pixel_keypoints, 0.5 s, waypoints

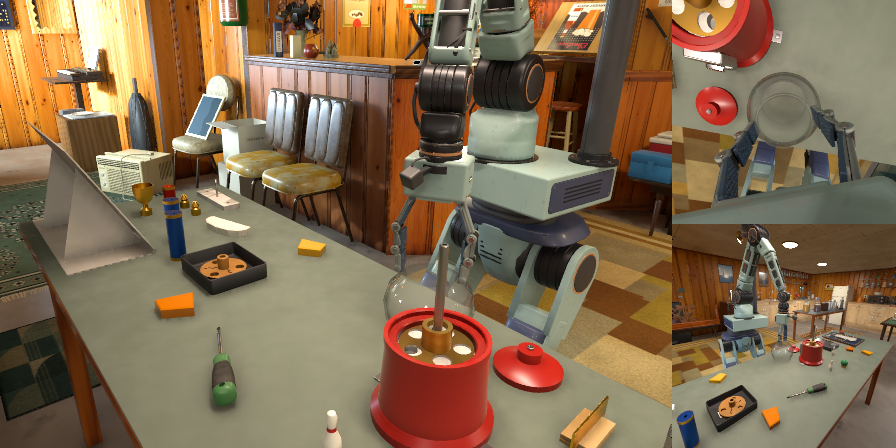R 156 68 820, -1 93 36, -91 -15 38, 91. Base. Camera 486, 0 -93 -36

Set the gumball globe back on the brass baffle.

R600432488626547491564531487 B500500500
